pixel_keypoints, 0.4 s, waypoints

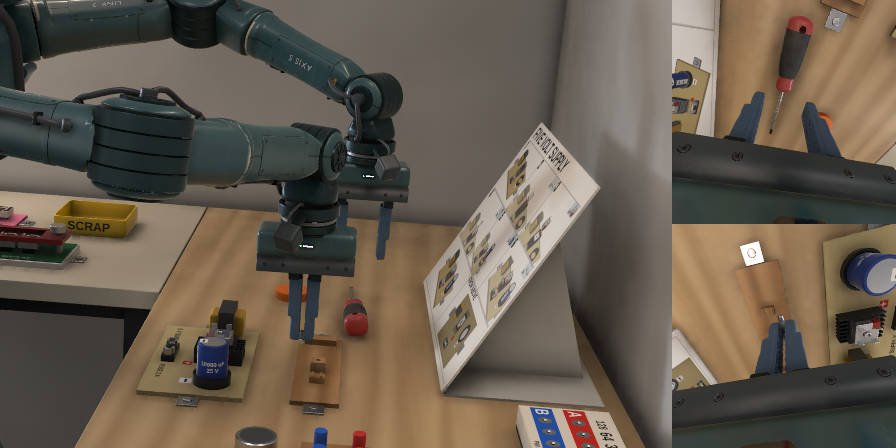R -39 121 1303, -6 96 27, -100 -7 0, 5. L 34 33 1529, -8 96 26, -100 -6 -6, 44. Base. Camera 1346, 7 -96 -26

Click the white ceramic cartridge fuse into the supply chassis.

R378477520382623519366621519 L531407500500533500546537500 B500500500
